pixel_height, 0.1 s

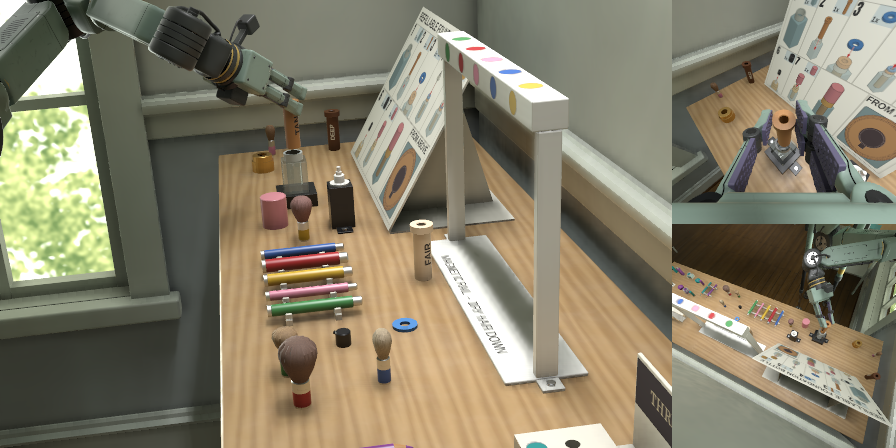R -104 339 1453, 51 53 68, 80 0 -60, 29. Camera 517, -2 36 93, 100 7 0

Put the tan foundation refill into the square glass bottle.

R283098176500500500495
